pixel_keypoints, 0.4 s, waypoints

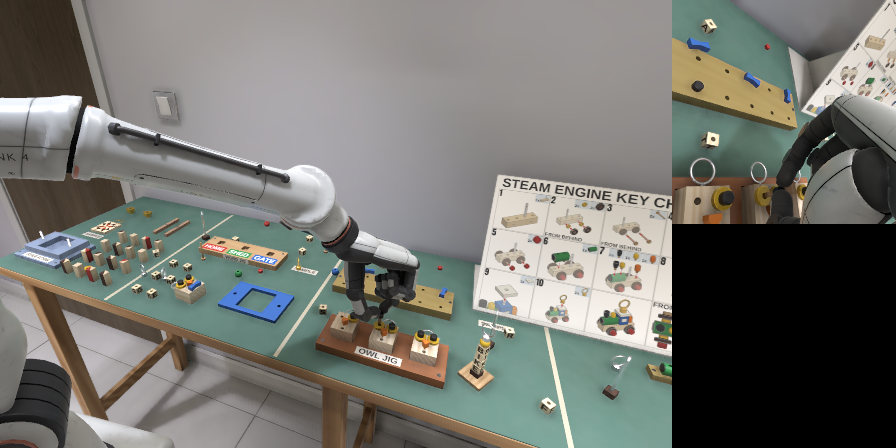R 88 174 672, 14 96 24, 83 -25 50, 0, tips 24 51 156, 28 78 158, 9 64 89, -14 61 79, -31 60 72. Camera 530, 2 -89 -45

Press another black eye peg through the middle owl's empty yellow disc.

R538550504540642502550634506t504514493i501488493m500500500r500500499l501500501
